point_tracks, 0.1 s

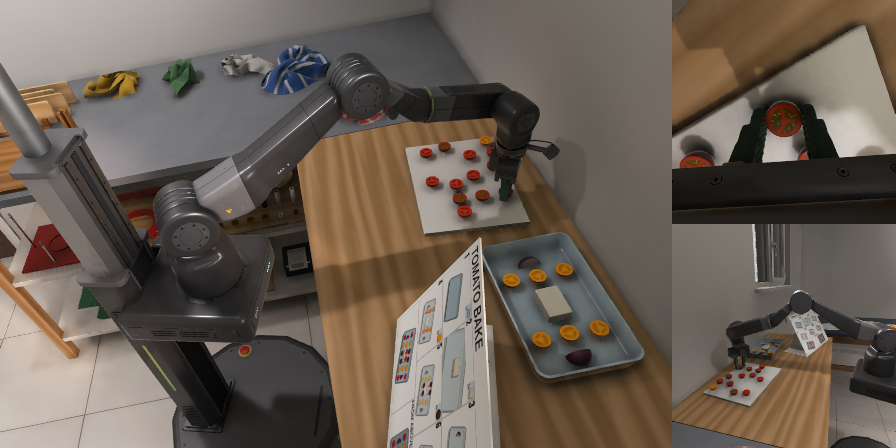R 418 -82 1289, 13 70 71, -39 69 -61, 32. Base. Camera 938, -13 -70 -71
0: (510.1, 151.2, 1.204)
1: (506.8, 183.1, 1.305)
2: (502.7, 196.8, 1.273)
base: (0.000, 0.000, 0.000)

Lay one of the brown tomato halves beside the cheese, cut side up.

0: (510.2, 150.4, 1.203)
1: (506.8, 182.6, 1.303)
2: (502.9, 195.8, 1.273)
